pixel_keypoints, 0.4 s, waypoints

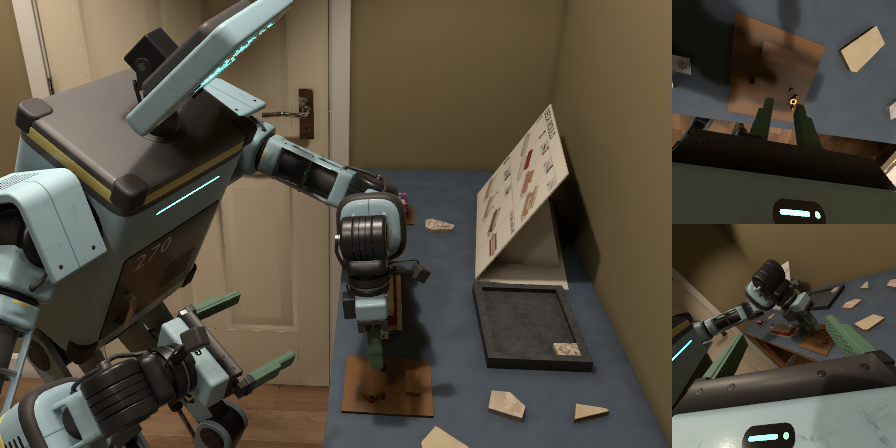R -107 143 939, 69 -28 67, 66 62 -42, 110. L 66 215 1140, 10 93 35, -3 35 -93, 30. Base. Camera 1662, 0 -88 -48

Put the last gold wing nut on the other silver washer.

R348710500 L537636473536740491533709489 B500500500
